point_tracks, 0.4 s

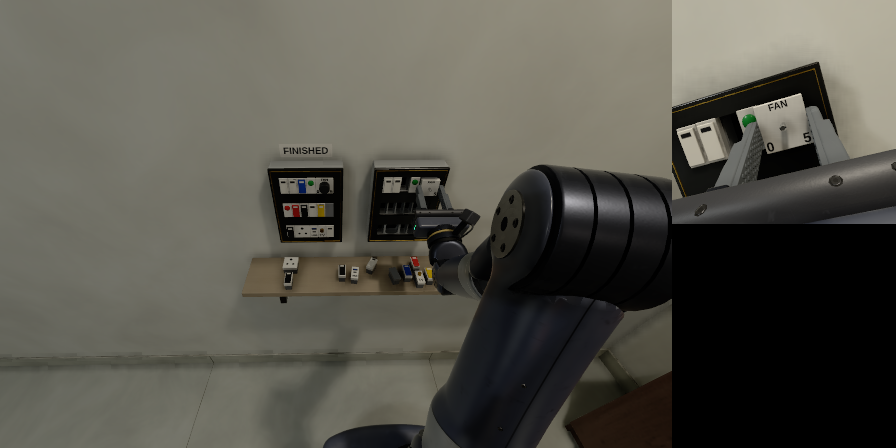R 231 -81 646, -1 -83 56, 100 -1 1, 43. Base. Camera 1459, 0 -77 -64
0: (440.5, 231.5, 0.579)
1: (416.2, 190.3, 0.646)
2: (441.8, 190.2, 0.646)
base: (0.000, 0.000, 0.000)

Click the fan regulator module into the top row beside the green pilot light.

0: (439.0, 227.9, 0.586)
1: (412.1, 187.7, 0.653)
2: (443.3, 187.5, 0.654)
